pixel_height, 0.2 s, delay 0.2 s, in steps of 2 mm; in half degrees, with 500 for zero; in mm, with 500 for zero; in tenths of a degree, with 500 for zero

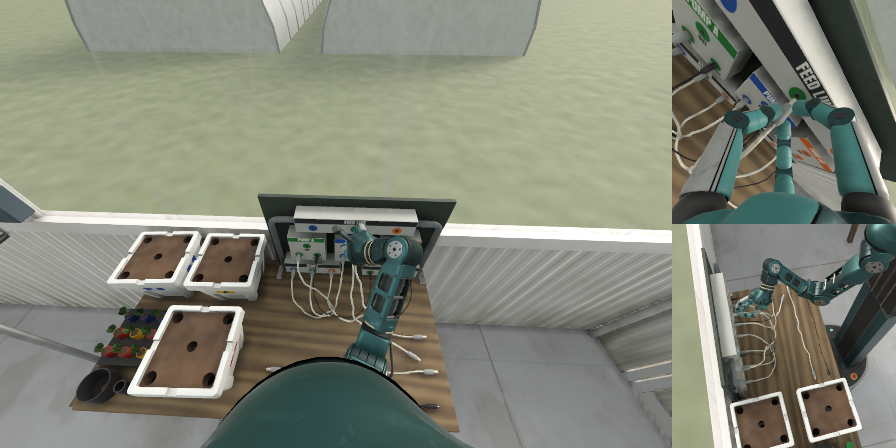R 61 583 463, -10 61 79, 92 -24 30, 16, tips 0 -12 154, 18 10 152, -15 9 153. Base. Camera 1694, 0 74 67, 100 0 0

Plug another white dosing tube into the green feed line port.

R354236556498498500485t500514493i500500500m516489491 B500500500
